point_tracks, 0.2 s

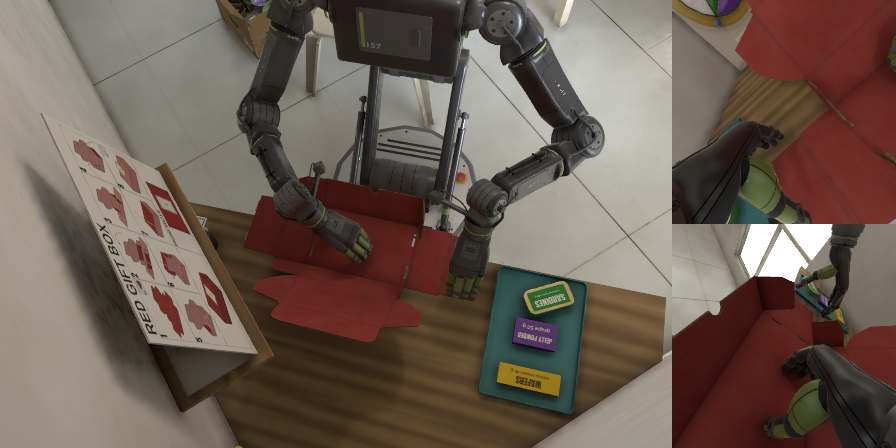R 27 43 1574, 9 41 91, 93 30 -23, 71, tips 15 6 125, 21 92 126, 4 93 125, -13 95 121, -28 96 107. L 281 101 1487, 14 32 94, 35 -90 26, 96, tips 15 12 123, 21 -106 124, 4 -104 126, -13 -106 122, -28 -103 103. Base. Camera 2315, -9 -40 -91
0: (341.8, 220.2, 1.465)
1: (328.5, 235.2, 1.584)
2: (363.8, 246.7, 1.563)
3: (0.015, 0.006, 0.125)
4: (0.021, 0.092, 0.126)
5: (0.004, 0.093, 0.125)
6: (-0.013, 0.095, 0.121)
7: (-0.028, 0.096, 0.107)
10: (461.5, 252.8, 1.375)
11: (466.7, 244.1, 1.502)
12: (451.2, 291.2, 1.473)
13: (0.015, 0.012, 0.123)
14: (0.021, -0.106, 0.124)
15: (0.004, -0.104, 0.126)
16: (-0.013, -0.106, 0.122)
17: (-0.028, -0.103, 0.103)
base: (0.000, 0.000, 0.000)

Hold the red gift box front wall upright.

0: (341.8, 220.0, 1.465)
1: (326.9, 234.5, 1.585)
2: (365.5, 247.2, 1.562)
3: (0.015, -0.001, 0.124)
4: (0.021, 0.094, 0.125)
5: (0.004, 0.094, 0.125)
10: (456.3, 233.4, 1.355)
11: (461.8, 227.8, 1.483)
12: (445.6, 274.6, 1.451)
14: (0.022, -0.106, 0.124)
15: (0.004, -0.106, 0.126)
17: (-0.028, -0.105, 0.103)
